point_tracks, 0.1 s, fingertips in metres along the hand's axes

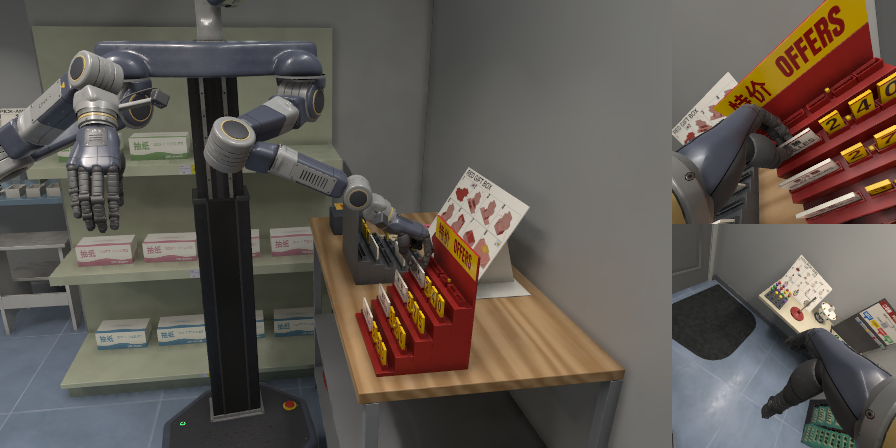R -367 -22 865, -1 94 35, 25 34 -90, 96, tips 15 -12 123, 21 106 124, 4 106 125, -13 107 122, -28 104 102. L 195 99 1259, 17 91 37, -97 21 -8, 1, tips 14 -41 124, 23 -57 125, 6 -57 125, -10 -43 56, -22 -41 51. Base. Camera 700, 1 -94 -35
0: (102.6, 137.8, 0.822)
1: (118.0, 199.2, 0.917)
2: (108.8, 221.7, 0.812)
3 thumb: (0.015, -0.012, 0.123)
4 index: (0.021, 0.106, 0.124)
5 middle: (0.004, 0.106, 0.125)
6 ring: (-0.013, 0.107, 0.122)
7 little: (-0.028, 0.104, 0.102)
10: (410.2, 218.6, 1.214)
11: (411.6, 265.2, 1.258)
12: (420.0, 263.3, 1.259)
13 thumb: (0.014, -0.041, 0.124)
14 index: (0.023, -0.057, 0.125)
15 middle: (0.006, -0.057, 0.125)
16 ring: (-0.010, -0.043, 0.056)
17 little: (-0.022, -0.041, 0.051)
base: (0.000, 0.000, 0.000)

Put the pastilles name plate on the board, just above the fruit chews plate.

0: (102.7, 137.9, 0.822)
1: (118.0, 199.3, 0.917)
2: (108.9, 221.8, 0.812)
10: (410.1, 218.2, 1.214)
11: (411.4, 264.8, 1.258)
12: (420.0, 262.9, 1.259)
13 thumb: (0.014, -0.040, 0.124)
14 index: (0.023, -0.058, 0.125)
15 middle: (0.006, -0.058, 0.125)
16 ring: (-0.011, -0.042, 0.056)
17 little: (-0.021, -0.041, 0.052)
